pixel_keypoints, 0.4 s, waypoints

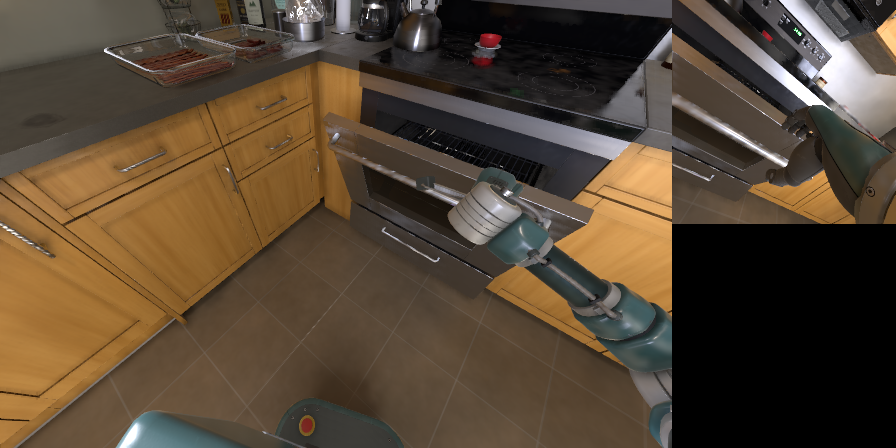R 322 -54 551, 31 29 91, 55 -83 8, 70, tips 15 4 124, 21 89 126, 4 90 125, -12 90 122, -27 90 109. Base. Head 16 49. Camera 1181, 0 -66 -75

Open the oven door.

R674375560647445545663403550t500500500i500500500m500500500r500500500l499501500 B500500500
